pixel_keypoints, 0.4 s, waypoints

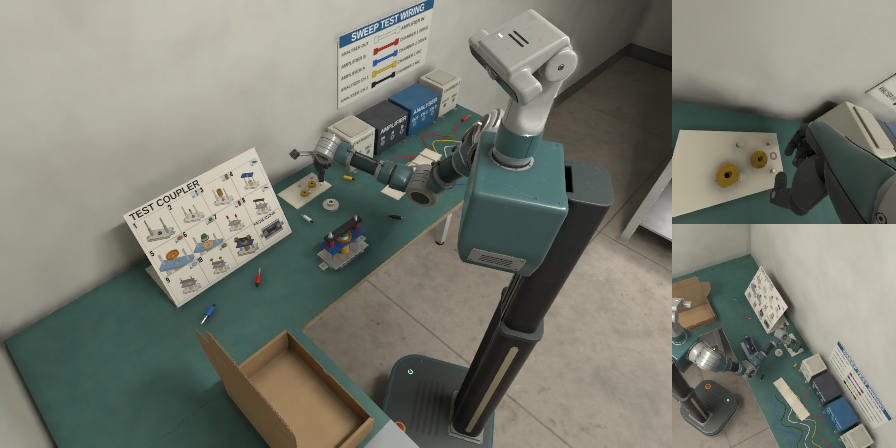R -59 -170 1620, 0 70 72, -17 -71 69, 14, tips 17 26 107, 17 67 108, 6 43 74, -10 40 66, -21 39 60. Base. Camera 1113, 0 -69 -72

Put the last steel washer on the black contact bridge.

R480386525482432522482420526t500500500i500500500m500500500r500500500l500500500 B500500500
